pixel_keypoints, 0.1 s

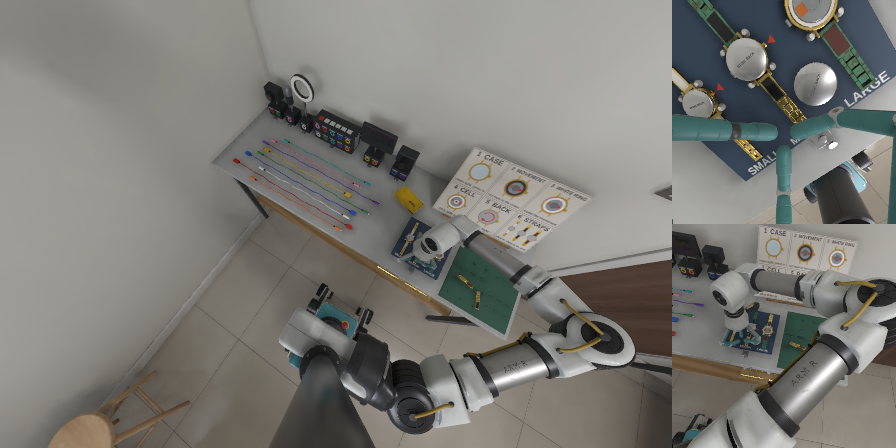R 319 145 949, 1 35 94, -21 92 -34, 15, tips 0 -14 167, 12 7 167, -13 7 167. Base. Camera 951, -1 -36 -93

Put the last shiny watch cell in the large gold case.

R583557482577560484570572483t500500500i500500500m500499500 B500500500
